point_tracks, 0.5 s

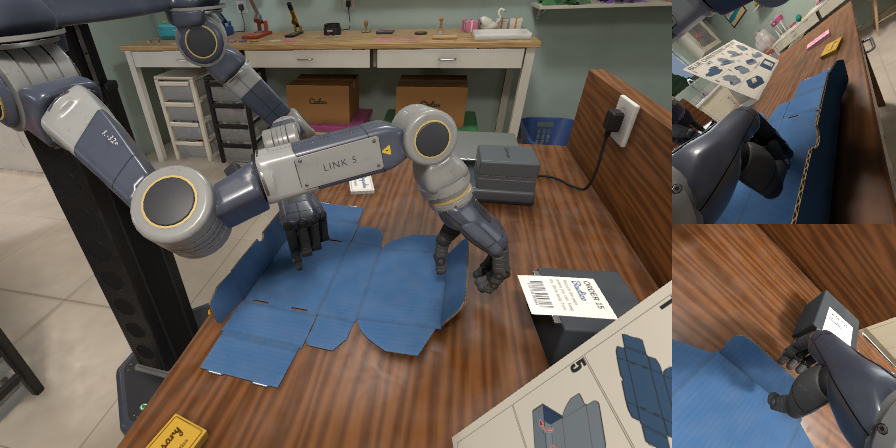R 193 72 600, -13 82 56, 98 19 -5, 43, tips 15 19 125, 21 76 125, 4 77 126, -12 77 122, -28 79 109. L -65 69 691, 12 96 25, -24 -21 95, 0, tips 21 -44 80, 17 -48 124, 6 -44 74, -10 -40 66, -22 -39 59. Base. Camera 448, -4 -84 -54
0: (486.9, 203.9, 0.532)
1: (439.5, 265.3, 0.601)
2: (480.0, 273.4, 0.598)
3: (0.015, 0.019, 0.125)
4: (0.021, 0.076, 0.125)
5: (0.004, 0.077, 0.126)
6: (-0.012, 0.077, 0.122)
7: (-0.028, 0.079, 0.109)
10: (288.3, 195.8, 0.661)
11: (297.8, 260.1, 0.700)
12: (299.4, 263.6, 0.681)
13: (0.021, -0.044, 0.080)
14: (0.017, -0.048, 0.124)
15: (0.006, -0.044, 0.074)
16: (-0.010, -0.040, 0.066)
17: (-0.022, -0.039, 0.059)
base: (0.000, 0.000, 0.000)

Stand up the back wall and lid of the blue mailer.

0: (485.3, 211.2, 0.539)
1: (438.4, 271.1, 0.608)
2: (479.2, 279.3, 0.605)
3: (0.015, 0.018, 0.125)
4: (0.021, 0.077, 0.126)
10: (290.4, 207.8, 0.676)
11: (299.6, 270.2, 0.715)
12: (301.2, 273.8, 0.696)
14: (0.017, -0.048, 0.125)
